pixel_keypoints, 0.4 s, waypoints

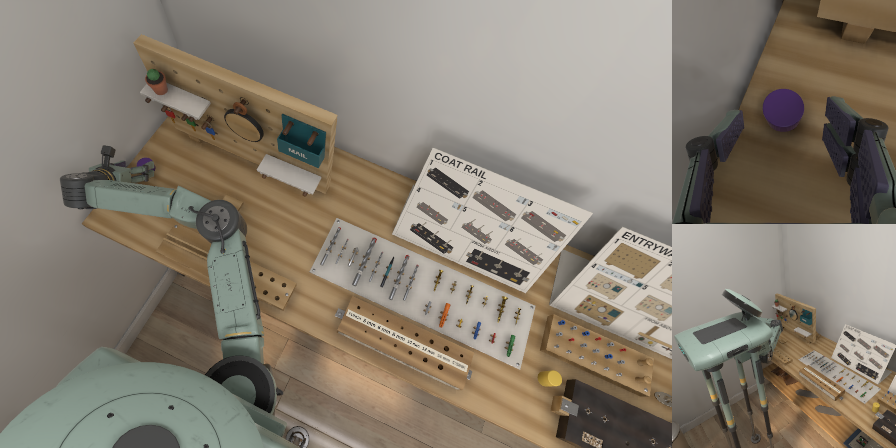R -588 -166 1160, 7 -36 93, 98 17 -1, 74. Base. Camera 1100, 7 -40 -92

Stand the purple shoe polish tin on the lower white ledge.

R287423544293405540324413540
